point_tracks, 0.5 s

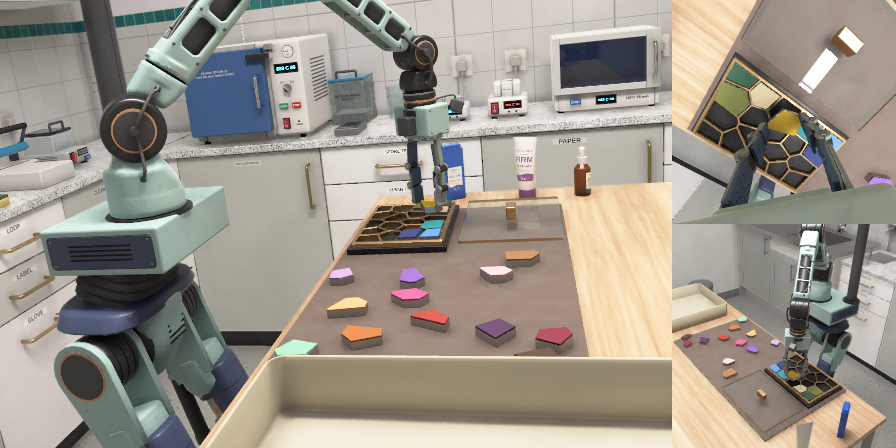R 188 -60 1442, 13 95 27, 60 14 -78, 54. Base. Camera 447, -12 -95 -27
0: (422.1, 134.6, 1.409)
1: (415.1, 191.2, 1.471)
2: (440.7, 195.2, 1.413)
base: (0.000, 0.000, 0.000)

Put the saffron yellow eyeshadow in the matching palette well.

0: (408.1, 136.8, 1.462)
1: (402.4, 191.0, 1.524)
2: (424.9, 195.3, 1.467)
